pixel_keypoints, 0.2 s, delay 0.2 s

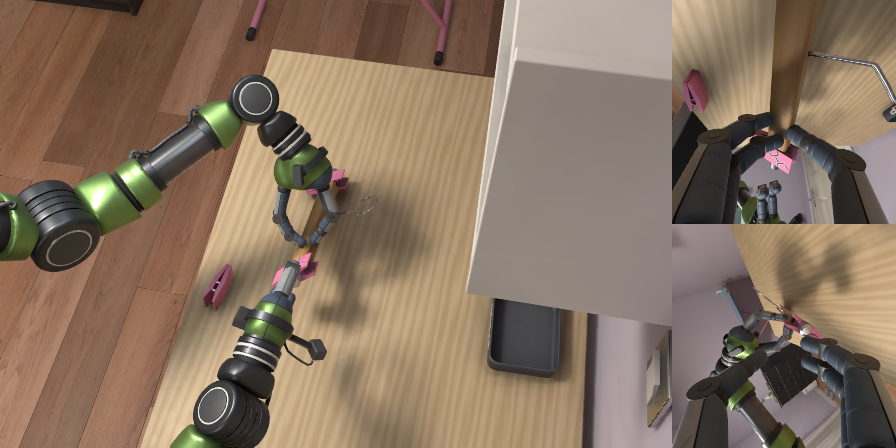R -71 87 1296, 17 -45 88, -33 82 48, 36, tips 0 -27 146, 12 26 147, -12 26 147. L -46 21 1425, 5 93 38, 98 2 -18, 8, tips 0 12 144, 12 -20 148, -12 -7 143. Base. Camera 1308, -1 -57 -82

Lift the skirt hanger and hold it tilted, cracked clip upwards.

R431655500t500500501i500500500m500500500 L479447504477544517465541514t500485493i500529486m500502499 B500500500
